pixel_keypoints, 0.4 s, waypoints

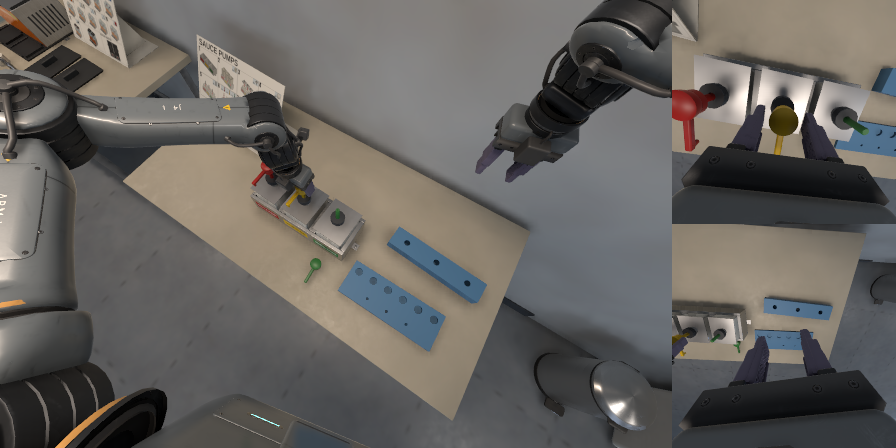R 304 -104 483, 0 36 93, 94 32 -12, 46. L -98 -109 727, 10 22 97, 83 51 -20, 52. Base. Head 19 69. Camera 871, 0 -36 -93

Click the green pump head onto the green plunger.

R707347501 L453410420478445439449435429 B500500500 E500499
